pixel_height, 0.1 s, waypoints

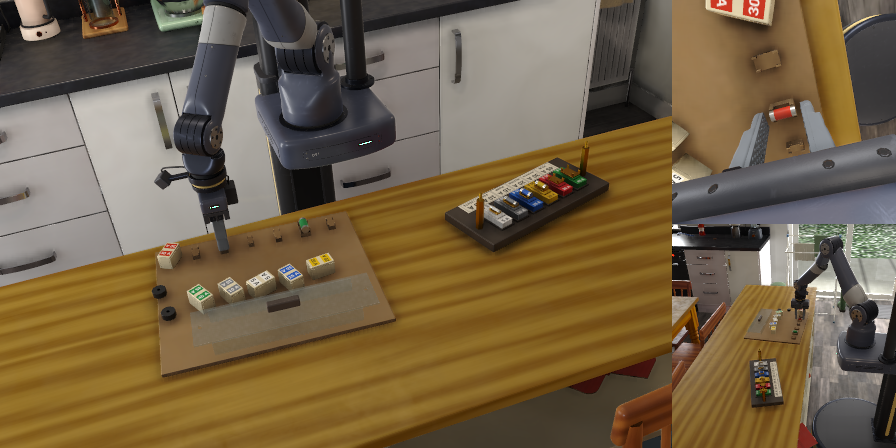R -294 785 1077, 0 100 -1, -25 1 97, 37. Base. Camera 823, -5 58 81, 100 9 0

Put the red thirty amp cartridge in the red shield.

R220236039500500500465 B501500500
